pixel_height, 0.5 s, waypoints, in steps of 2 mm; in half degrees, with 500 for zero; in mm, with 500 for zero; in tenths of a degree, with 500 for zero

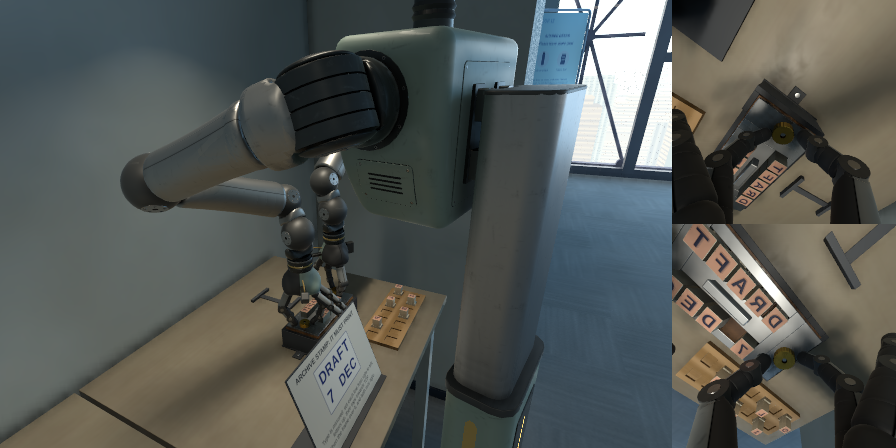R -15 560 916, 1 100 0, -44 0 90, 29, tips 0 -24 145, 23 102 130, 0 23 146, -23 102 129. L -94 559 768, 0 100 0, -99 0 -11, 29, tips 0 24 145, 23 -103 129, 0 -22 146, -23 -102 129. Base. Camera 1423, -1 37 93, 100 3 0

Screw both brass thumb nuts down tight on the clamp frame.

R335286432500519500479t500503500i500500500m500495499r500499500 L303319432500519500480t500495499i500501501m500505499r500500500
